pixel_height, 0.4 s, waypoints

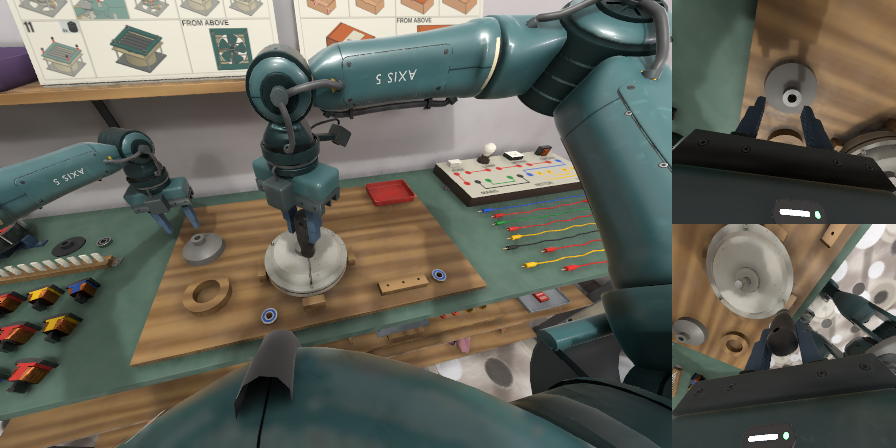R -53 266 258, 0 100 0, 85 0 -52, 33. L -387 397 400, 0 100 1, 95 0 30, 50. Base. Camera 517, 0 70 71, 100 0 0

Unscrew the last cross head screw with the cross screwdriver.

R303229250500607500491 L181224119
